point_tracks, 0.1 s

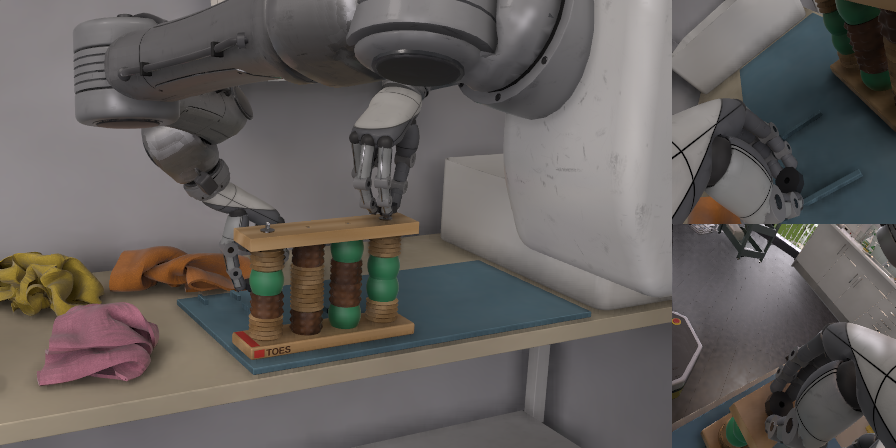R 67 -29 1319, -3 97 25, -55 20 -81, 22, tips 15 31 134, 26 69 135, 7 70 135, -11 47 60. L -116 78 1428, -3 97 25, -86 10 -50, 22, tips 15 -30 134, 26 -69 135, 7 -69 135, -10 -43 65. Base. Camera 1288, 3 -97 -25
0: (390.2, 108.8, 1.288)
1: (394.5, 197.9, 1.336)
2: (378.3, 203.7, 1.301)
3: (0.015, 0.031, 0.134)
4: (0.026, 0.069, 0.135)
5: (0.007, 0.070, 0.135)
6: (-0.011, 0.047, 0.060)
10: (254.1, 195.4, 1.398)
11: (239.2, 280.4, 1.417)
12: (266.3, 276.7, 1.439)
13: (0.015, -0.030, 0.134)
14: (0.026, -0.069, 0.135)
15: (0.007, -0.069, 0.135)
16: (-0.010, -0.043, 0.065)
base: (0.000, 0.000, 0.000)

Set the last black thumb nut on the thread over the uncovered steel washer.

0: (390.1, 109.2, 1.288)
1: (391.8, 199.3, 1.329)
2: (381.2, 203.1, 1.307)
3: (0.013, 0.042, 0.131)
4: (0.025, 0.064, 0.134)
5: (0.007, 0.065, 0.133)
6: (-0.011, 0.046, 0.061)
10: (256.2, 171.4, 1.360)
11: (246.5, 258.8, 1.382)
12: (263.3, 255.8, 1.399)
13: (0.016, -0.044, 0.130)
14: (0.025, -0.063, 0.134)
15: (0.007, -0.063, 0.133)
16: (-0.010, -0.044, 0.063)
